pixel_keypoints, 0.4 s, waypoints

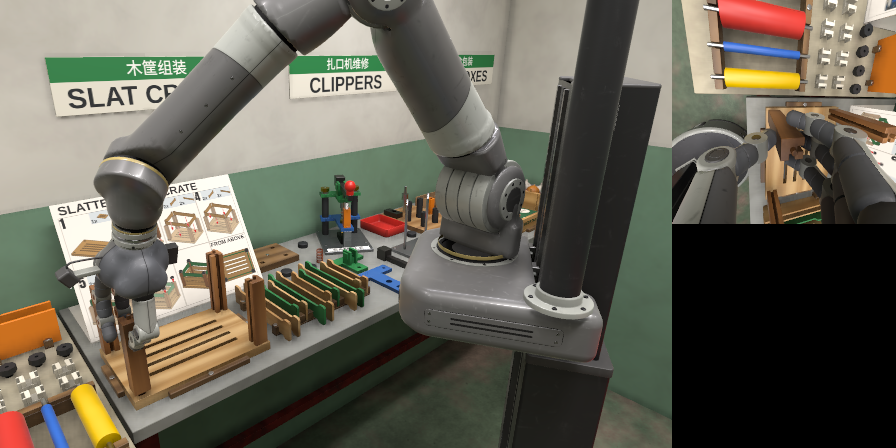R -329 171 759, -22 85 47, -63 -50 60, 22, tips 0 -21 176, 30 11 176, 0 25 179, -30 11 176. Base. Camera 570, 0 -94 -34

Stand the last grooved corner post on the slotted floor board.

R297572510300670513294654501t500512496i500501500m500482494r500501500 B500500500
